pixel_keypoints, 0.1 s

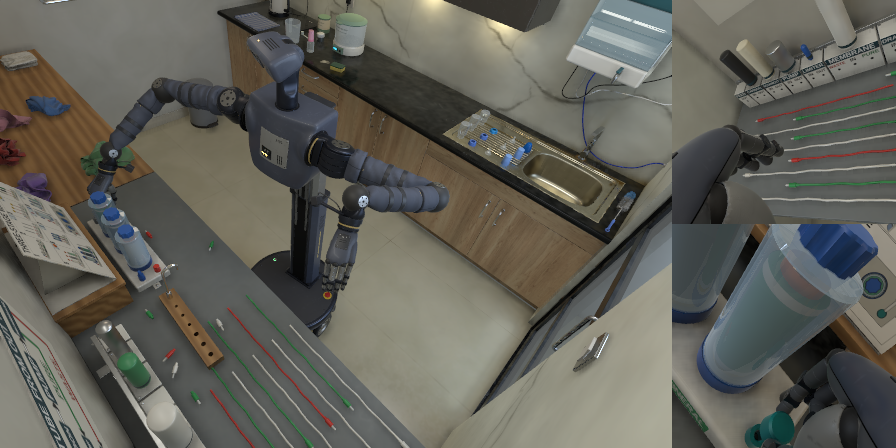R -908 -74 1498, -10 67 74, -42 65 -64, 11, tips 15 28 124, 15 65 125, 7 45 63, -10 42 56, -22 41 51. L -11 131 1056, -11 67 74, 26 -70 67, 96, tips 15 12 123, 21 -106 124, 4 -106 125, -13 -107 122, -28 -104 102. Base. Camera 2079, 11 -67 -74

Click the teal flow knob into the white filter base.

R265439502277469499272475504t502518494i503483494m500500500r500499501l500500500 L500528500 B500500500
